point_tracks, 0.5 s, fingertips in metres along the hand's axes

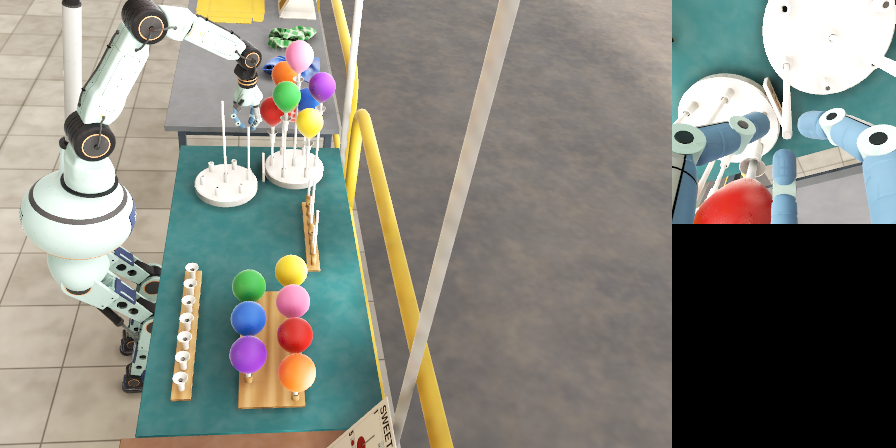R -293 -336 2161, -6 74 66, -70 -51 50, 24, tips 0 -20 146, 17 10 146, -17 10 146. Base. Camera 1435, 8 -76 -65
0: (246.7, 91.3, 2.082)
1: (251.9, 125.7, 2.150)
2: (243.6, 120.0, 2.172)
3 thumb: (0.000, -0.020, 0.146)
4 index: (0.017, 0.010, 0.146)
5 middle: (-0.017, 0.010, 0.146)
base: (0.000, 0.000, 0.000)

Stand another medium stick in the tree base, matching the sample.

0: (253.9, 98.0, 2.011)
1: (258.0, 133.7, 2.077)
2: (250.3, 127.4, 2.102)
3 thumb: (0.000, -0.021, 0.146)
